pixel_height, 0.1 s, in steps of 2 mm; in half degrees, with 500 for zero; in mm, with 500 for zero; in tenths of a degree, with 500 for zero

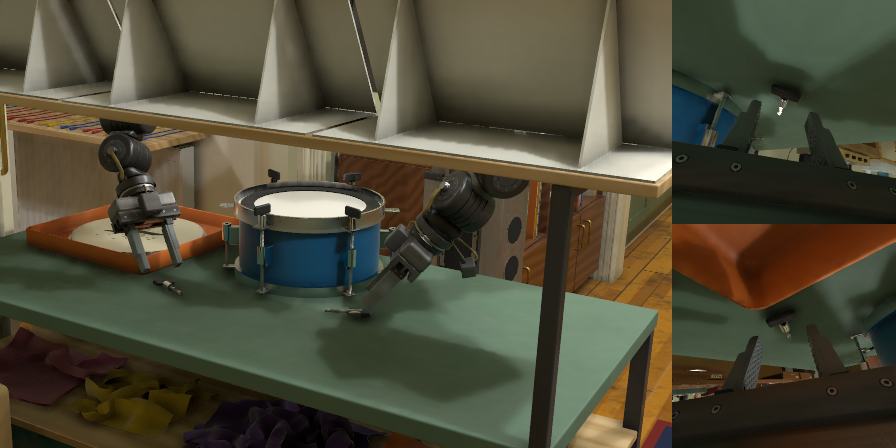R -287 525 1580, 37 77 -52, 81 0 58, 50. L 72 524 1450, -64 76 11, -16 0 -99, 50. Base. Camera 1386, 1 27 96, 100 -3 0

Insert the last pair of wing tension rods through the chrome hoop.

R159261431500500500500 L371292431500500500500 B500500500
